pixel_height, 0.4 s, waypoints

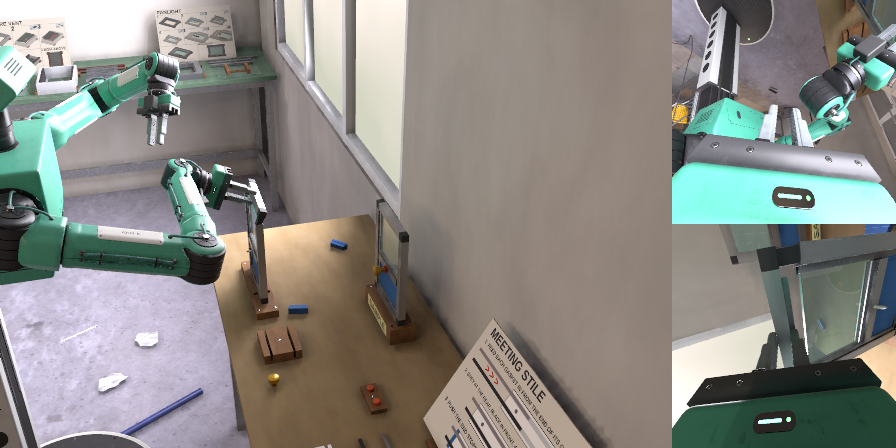R -245 934 1782, 88 41 23, -39 91 -11, 19. L -496 786 1829, -5 77 -63, 91 -22 -35, 20. Base. Camera 1253, 0 50 87, 100 1 0

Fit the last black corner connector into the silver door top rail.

R246197314506500475481 L155139467 B500500500
